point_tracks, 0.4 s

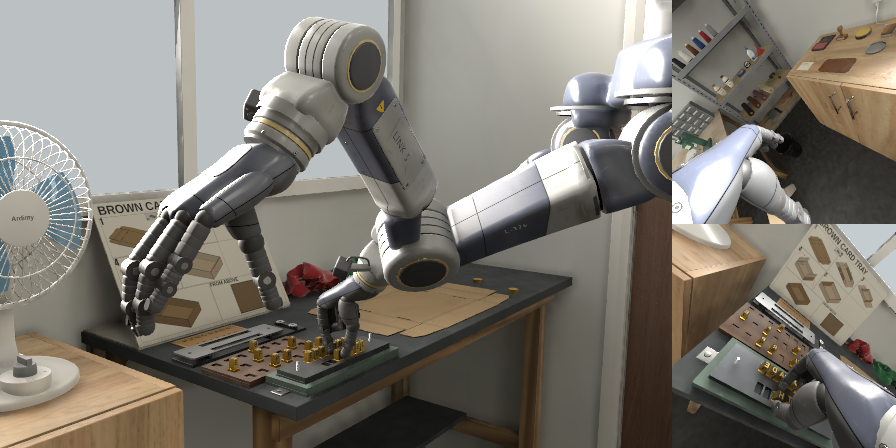R 3 211 1130, -1 99 16, -73 -12 67, 7, tips 15 31 124, 16 61 126, 6 45 63, -10 42 56, -22 41 51. L -107 68 555, -1 99 13, 85 -6 52, 96, tips 15 12 123, 21 -106 124, 4 -106 125, -13 -107 122, -28 -104 102. Base. Camera 406, 1 -99 -13
0: (337.6, 278.6, 1.110)
1: (342.8, 349.2, 1.120)
2: (331.0, 345.3, 1.139)
3: (0.015, 0.031, 0.124)
4: (0.016, 0.061, 0.126)
5: (0.006, 0.045, 0.063)
6: (-0.010, 0.042, 0.056)
7: (-0.022, 0.041, 0.051)
10: (204.8, 160.4, 0.540)
11: (269.9, 296.0, 0.585)
12: (137.5, 313.4, 0.525)
13: (0.015, 0.012, 0.123)
14: (0.021, -0.106, 0.124)
15: (0.004, -0.106, 0.125)
16: (-0.013, -0.107, 0.122)
17: (-0.028, -0.104, 0.102)
base: (0.000, 0.000, 0.000)

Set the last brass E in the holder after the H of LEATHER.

0: (333.3, 269.2, 1.107)
1: (338.7, 340.0, 1.118)
2: (326.7, 336.2, 1.136)
3: (0.015, 0.030, 0.124)
4: (0.015, 0.063, 0.125)
5: (0.006, 0.042, 0.071)
6: (-0.010, 0.041, 0.062)
7: (-0.022, 0.040, 0.056)
10: (204.8, 160.4, 0.540)
11: (270.0, 296.0, 0.586)
12: (137.6, 313.4, 0.525)
